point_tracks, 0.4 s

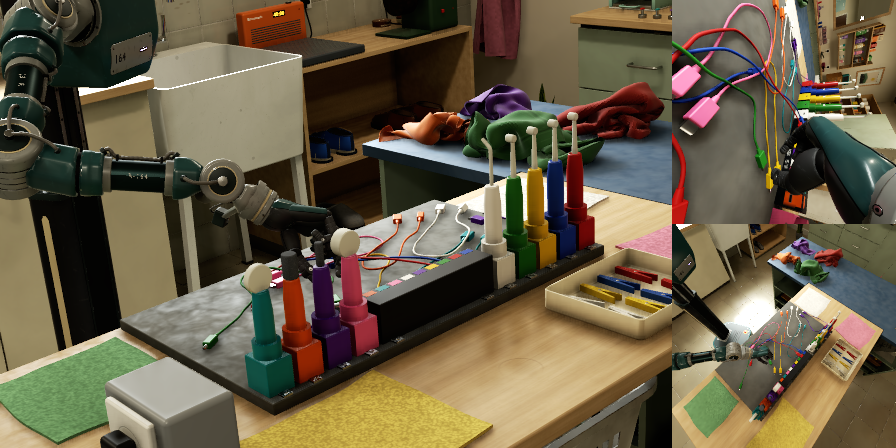R -13 79 1674, 44 88 -21, 82 -29 50, 14, tips 15 26 125, 15 67 125, 6 43 74, -10 40 66, -22 40 59. Base. Camera 710, -8 -94 -34
0: (294.2, 206.7, 1.699)
1: (317.9, 276.2, 1.666)
2: (335.4, 269.5, 1.682)
3: (0.015, 0.026, 0.125)
4: (0.015, 0.067, 0.125)
5: (0.006, 0.043, 0.074)
6: (-0.010, 0.040, 0.066)
7: (-0.022, 0.040, 0.059)
base: (0.000, 0.000, 0.000)

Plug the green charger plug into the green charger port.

0: (303.6, 208.3, 1.706)
1: (317.9, 280.2, 1.674)
2: (337.2, 274.7, 1.684)
4: (0.015, 0.066, 0.125)
6: (-0.010, 0.041, 0.066)
